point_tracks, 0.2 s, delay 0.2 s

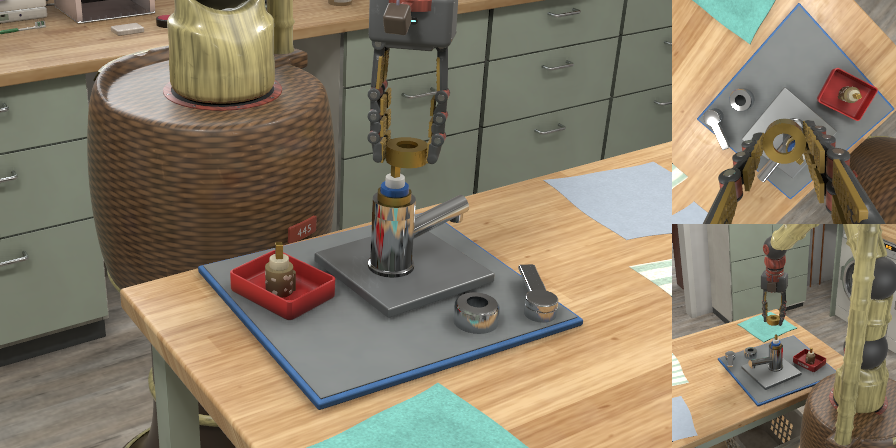R 84 -95 1193, -1 90 43, -97 -12 22, 47. Camera 674, 2 -89 -45
0: (411.4, 40.5, 1.141)
1: (435.0, 144.1, 1.185)
2: (378.7, 138.4, 1.200)

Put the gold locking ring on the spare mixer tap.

0: (401.6, 53.7, 1.201)
1: (418.9, 146.2, 1.262)
2: (375.0, 150.9, 1.246)
